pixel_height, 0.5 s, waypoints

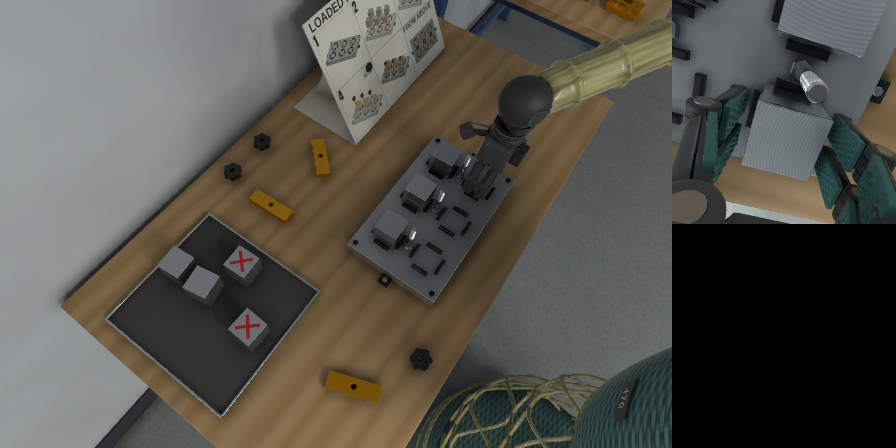R 337 814 550, 1 100 0, 59 0 80, 67. Base. Camera 855, 2 88 47, 100 -2 0

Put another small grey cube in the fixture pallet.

R487165084 B500500500
